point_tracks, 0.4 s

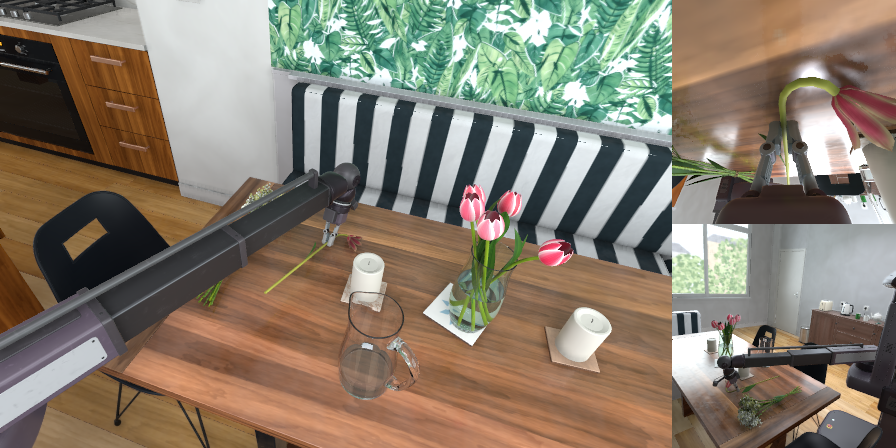R -23 48 1120, -26 90 35, 84 39 -37, 5. Camera 1540, 6 -76 -64
0: (338.2, 201.2, 1.079)
1: (323.4, 238.1, 1.125)
2: (330.7, 241.7, 1.116)

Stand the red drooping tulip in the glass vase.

0: (339.1, 189.5, 1.054)
1: (324.3, 227.9, 1.100)
2: (331.1, 231.1, 1.091)
